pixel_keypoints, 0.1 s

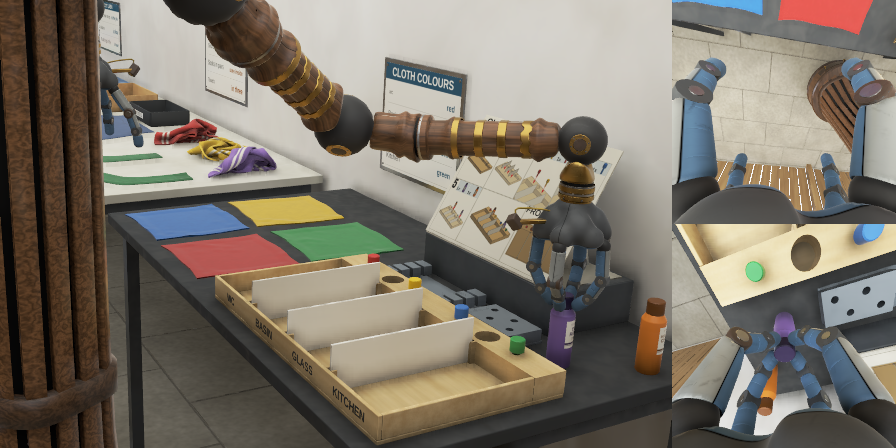R 403 131 1599, -4 96 29, 55 -22 81, 25, tips 0 -20 179, 22 0 178, 0 24 179, -23 0 179. L -545 -193 2011, -3 96 28, 99 7 -13, 195, tips 0 110 179, 110 0 179, 0 -110 179, -110 0 179. Base. Camera 1521, 3 -96 -29

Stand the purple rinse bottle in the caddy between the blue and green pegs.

R734499497723599501730592494t500513493i482500491m500480490r519500490 L253289500 B500500500
